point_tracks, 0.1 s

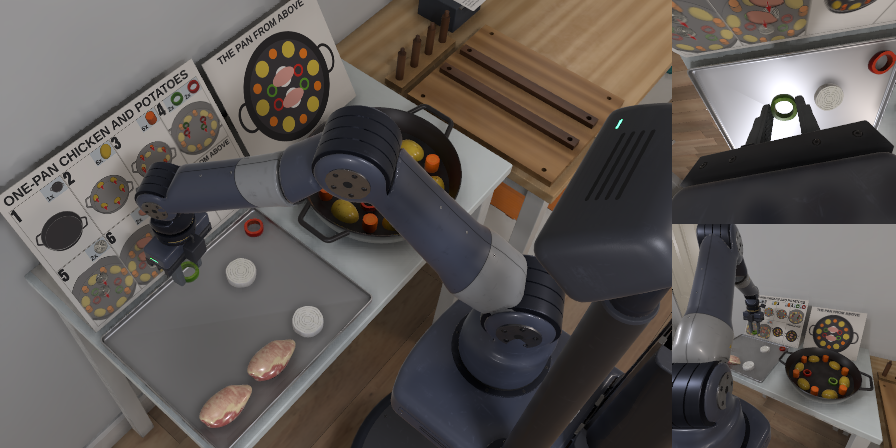R -256 78 1286, -1 57 82, 53 -70 49, 34. Base. Camera 2072, 1 -56 -83
0: (174.8, 229.3, 1.187)
1: (176.2, 279.7, 1.273)
2: (195.9, 257.0, 1.299)
base: (0.000, 0.000, 0.000)

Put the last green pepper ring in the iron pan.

0: (202.1, 212.4, 1.205)
1: (201.0, 261.5, 1.293)
2: (221.2, 242.0, 1.316)
